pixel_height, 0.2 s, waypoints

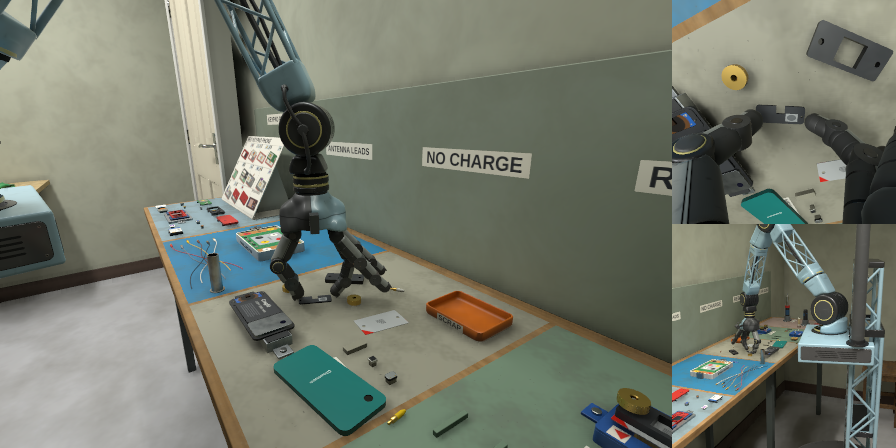R -45 289 589, 0 100 0, 99 0 10, 47, tips 0 -36 176, 30 124 158, 0 34 178, -30 118 163. Camera 316, -1 28 96, 100 4 0

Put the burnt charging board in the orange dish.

R315277045500500500501t500499500i500501499m500501500r500506494
